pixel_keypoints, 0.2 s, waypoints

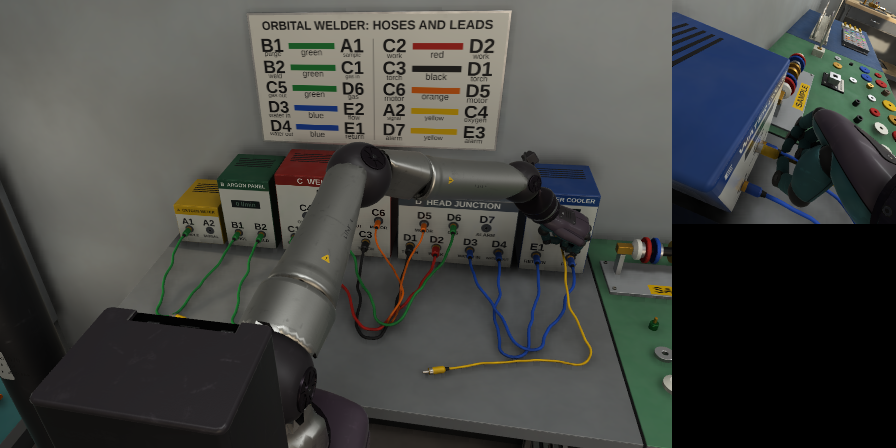R 475 46 1148, 12 61 78, 98 7 -20, 0, tips 18 35 106, 19 57 107, 7 43 68, -10 41 61, -22 40 55. Base. Camera 761, -5 -85 -53

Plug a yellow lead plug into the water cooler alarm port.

R735477501716529502730531500t500495500i499507500m500500505r500500504l500500502 B500500500
